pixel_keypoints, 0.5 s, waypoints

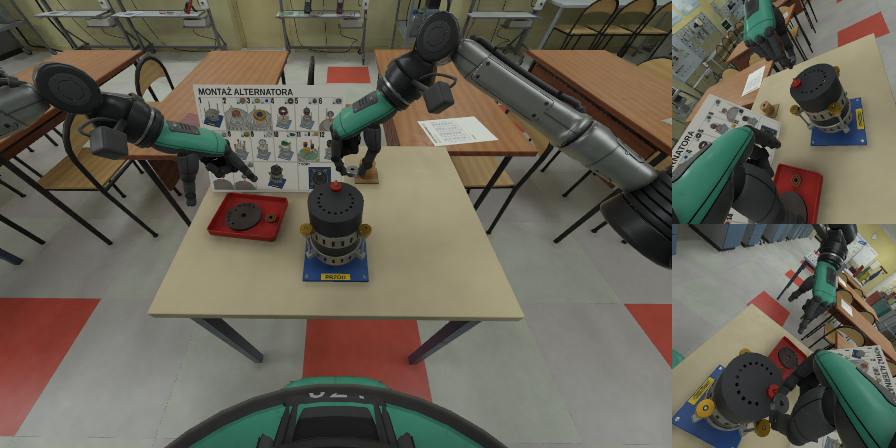R 30 -103 457, 0 62 78, -100 -1 0, 9, tips 15 29 124, 16 62 125, 6 45 62, -10 42 56, -22 41 51. L -211 -68 456, 0 63 77, -83 43 -35, 72, tips 15 12 123, 15 -105 124, 6 -43 74, -10 -40 66, -22 -39 59. Base. Head 0 48. Camera 1365, 0 -63 -78

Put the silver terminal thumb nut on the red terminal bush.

R499325510504418510493418508t502517494i502483494m500500500r500500500l500500500 L359356499365458501410433497t500500500i500500500m500500499r500500500l500500499 B500500500
